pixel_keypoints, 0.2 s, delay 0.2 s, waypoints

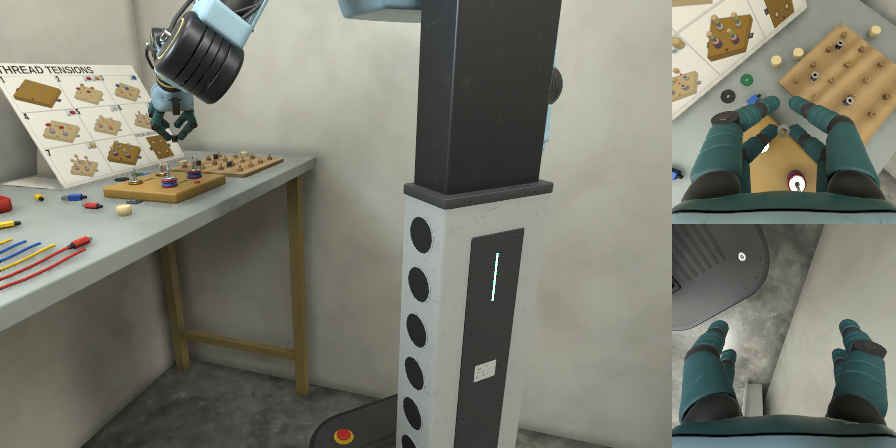R 363 190 1155, -7 86 50, 0 -50 87, 112, tips 19 -66 131, 19 66 131, -19 66 131, -19 -66 131. L -373 -217 1040, -27 54 80, 90 -15 41, 8, tips 19 12 131, 19 -12 131, -19 -14 132, -19 13 132. Base. Camera 1076, -1 -95 -31

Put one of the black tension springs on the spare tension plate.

R653552501648636500634586500t500500500i500500500m500500500r500500500 L333299388338366398320367390t500500501i500500500m500504498r500496498 B500500499
